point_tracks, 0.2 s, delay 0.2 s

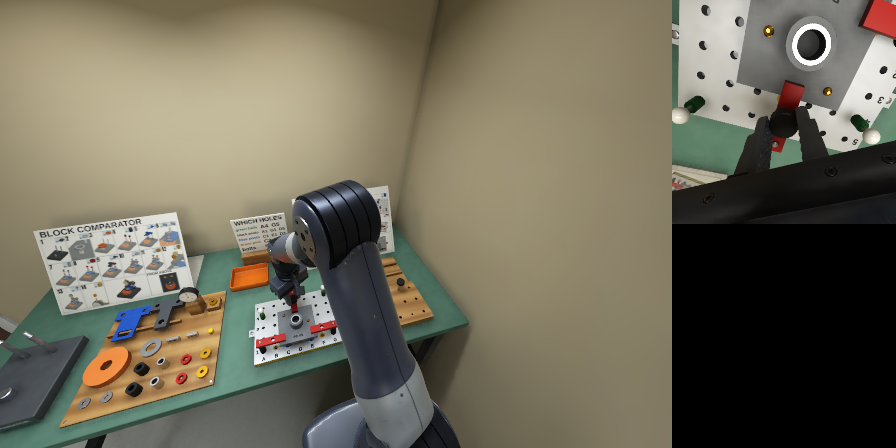R -141 243 733, -1 79 61, -66 46 -60, 27. Base. Camera 706, 0 -79 -61
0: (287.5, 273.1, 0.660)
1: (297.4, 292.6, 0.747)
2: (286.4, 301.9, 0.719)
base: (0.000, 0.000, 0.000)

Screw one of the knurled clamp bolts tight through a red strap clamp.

0: (287.6, 273.3, 0.662)
1: (299.2, 291.3, 0.753)
2: (284.6, 303.6, 0.716)
